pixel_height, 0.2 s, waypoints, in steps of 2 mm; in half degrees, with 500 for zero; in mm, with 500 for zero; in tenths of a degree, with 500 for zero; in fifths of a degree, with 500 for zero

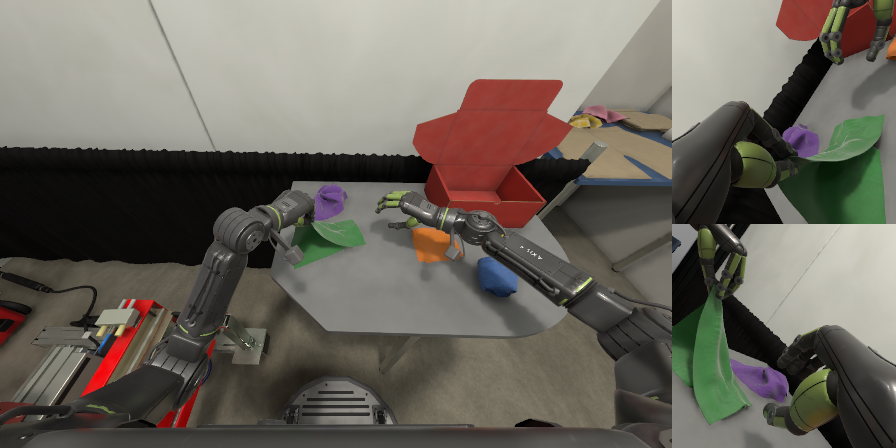R 143 461 441, -59 72 37, -61 -70 38, 44, tips 14 17 124, 21 76 125, 4 76 125, -13 77 122, -28 78 109. L -73 431 404, 12 89 44, -56 42 -71, 0, tips 15 -38 126, 21 -51 126, 4 -51 127, -12 -47 121, -28 -49 109. Base. Head 0 48. Camera 1359, 0 74 67, 100 0 0

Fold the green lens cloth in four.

R385216449500500500501t500500500i500500500m500500500r500499500l500500500 L305209481489488494500t502478492i499511496m500507497r500499500l500500500 B500500500
